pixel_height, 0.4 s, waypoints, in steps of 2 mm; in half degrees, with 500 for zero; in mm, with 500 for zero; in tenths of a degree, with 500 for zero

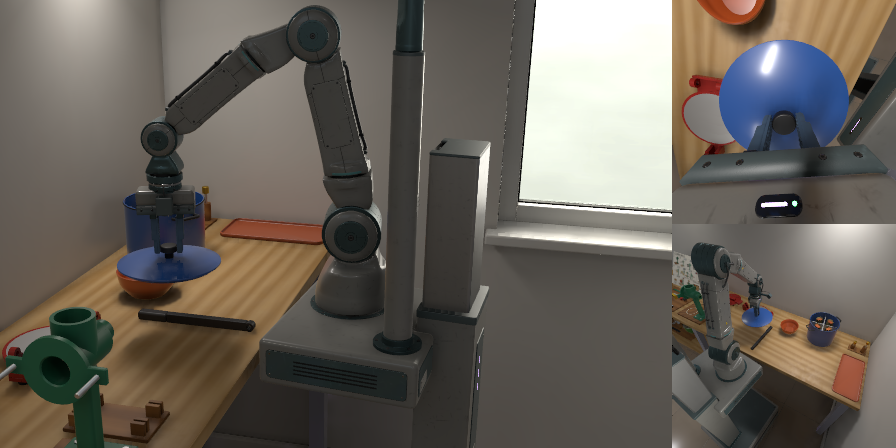R -328 550 1532, 0 100 -1, 99 0 10, 33. Base. Camera 1590, 0 31 95, 100 -1 0

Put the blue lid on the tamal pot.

R165212533500500500490 B500500500
